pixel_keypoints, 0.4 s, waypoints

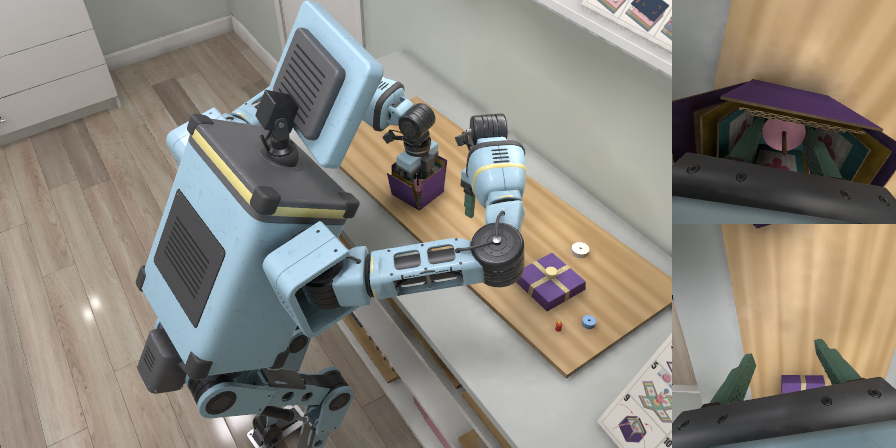R 341 -51 1603, 8 71 70, 72 -53 45, 79. L 220 -105 1832, 10 71 70, 73 -53 43, 51. Base. Camera 1267, -8 -71 -70

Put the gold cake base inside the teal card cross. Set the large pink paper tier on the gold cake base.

R647407500630482500656450500 L580389500590429501570452499 B500500500
